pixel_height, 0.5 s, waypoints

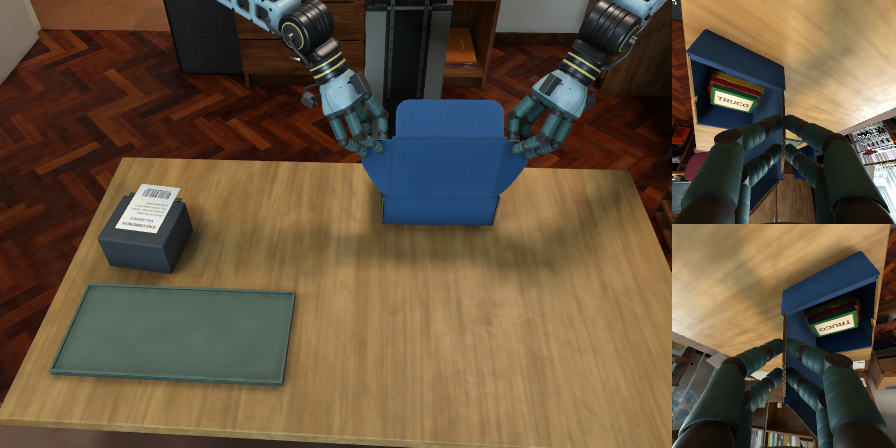R 47 632 781, 47 81 -35, 55 4 84, 0, tips 18 -6 131, 19 7 131, -19 7 131, -19 -6 131. L 298 631 769, -50 81 -30, 46 -5 -89, 0, tips 18 6 130, 19 -8 130, -19 -8 131, -19 5 131. Base. Camera 802, -2 73 69, 100 2 0

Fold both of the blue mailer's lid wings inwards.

R380139167494561495500t500516492i500477487m500476486r500523487 L510141167496439505500t500486492i500522487m500524486r500477486 B500500500
